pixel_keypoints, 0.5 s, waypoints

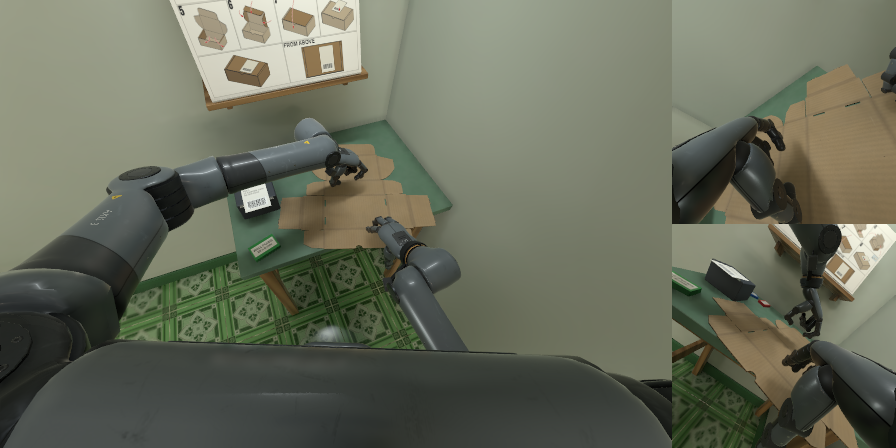R 125 61 667, -10 31 94, -33 -91 27, 96, tips 17 -13 122, 29 104 124, 6 107 125, -18 107 121. L 35 -139 766, -3 54 84, -86 41 -29, 28, tips 17 -16 108, 27 -77 109, 6 -44 75, -13 -40 67. Base. Head 2 58. Camera 1444, 0 -52 -85

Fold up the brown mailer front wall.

R557515494551561495535504495t500500500i500502500m500500500r500500500 L512391493502440492517431496t500500500i500500500m500500500r500500500 B475500500 E499500
